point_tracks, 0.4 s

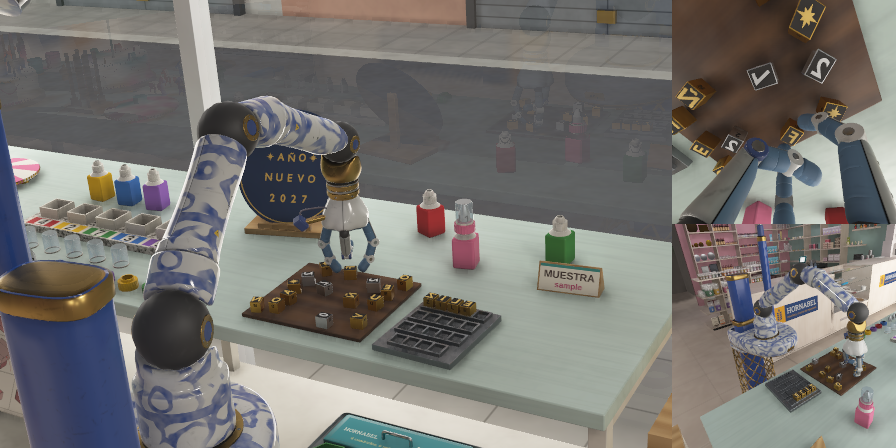R 25 83 2108, 8 92 39, 8 -40 91, 38, tips 0 28 103, 23 13 146, -23 13 147. Base. Camera 938, -9 -92 -39
0: (343.5, 208.3, 2.060)
1: (347.1, 273.8, 2.081)
2: (349.3, 260.3, 2.134)
3: (0.000, 0.028, 0.103)
4: (0.023, 0.013, 0.146)
5: (-0.023, 0.013, 0.147)
base: (0.000, 0.000, 0.000)

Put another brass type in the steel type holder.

0: (343.9, 208.5, 2.060)
1: (347.7, 272.7, 2.086)
2: (349.4, 261.9, 2.128)
3: (0.000, 0.028, 0.102)
4: (0.015, 0.009, 0.147)
5: (-0.015, 0.008, 0.147)
